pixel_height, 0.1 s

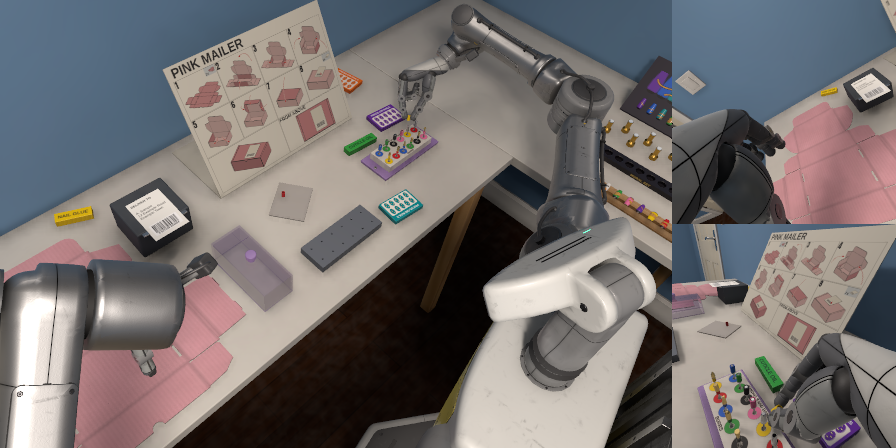R 243 903 1065, -11 84 -53, -99 -5 13, 0, tips 17 41 135, 18 61 136, 7 49 68, -11 46 61. L -226 642 319, 0 100 0, 83 0 -56, 104, tips 9 10 133, 25 -112 135, 6 -113 135, -11 -113 131. Camera 977, 5 78 62, 100 -7 0

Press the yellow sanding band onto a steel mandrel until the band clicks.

R409116070t501508498i500491497r500500500 L115333335500500500500
